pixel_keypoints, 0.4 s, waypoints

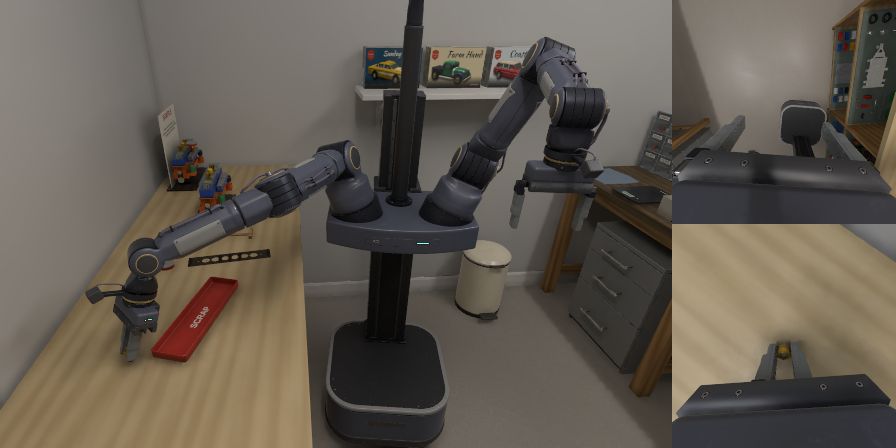R -456 280 903, -26 95 20, -73 -33 61, 19. L 415 -3 814, -1 88 47, -100 -4 6, 110. Base. Camera 697, 1 -88 -47

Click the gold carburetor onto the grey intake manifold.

R306593516300670519294660514 L723410500674494500740498500 B500500500
